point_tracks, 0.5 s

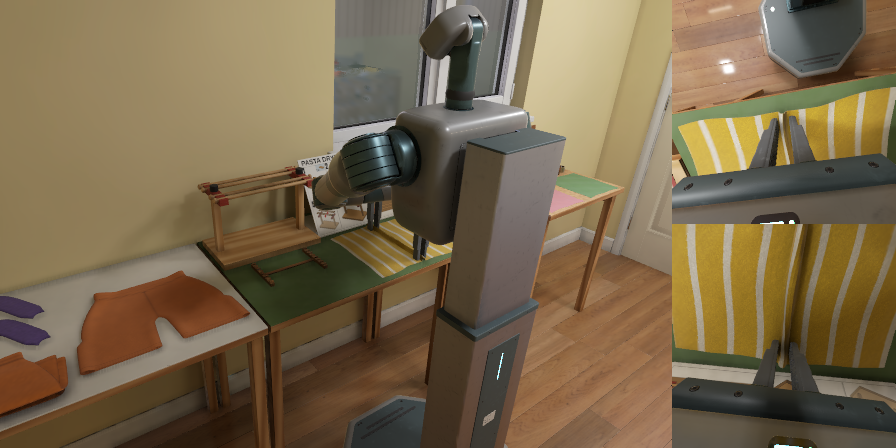R 147 9 1885, -2 90 44, -84 22 -49, 20. L 293 109 1683, -2 90 44, -84 22 -49, 20. Base. Camera 1622, 2 -90 -44
0: (374.1, 196.9, 1.833)
1: (376.5, 224.1, 1.895)
2: (368.3, 226.4, 1.875)
10: (421.9, 223.3, 1.631)
11: (414.4, 255.7, 1.674)
12: (422.9, 252.8, 1.693)
base: (0.000, 0.000, 0.000)

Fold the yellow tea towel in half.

0: (375.4, 192.4, 1.827)
1: (376.2, 220.1, 1.886)
2: (371.6, 221.5, 1.875)
10: (423.4, 218.1, 1.625)
11: (417.4, 250.2, 1.671)
12: (423.2, 248.3, 1.684)
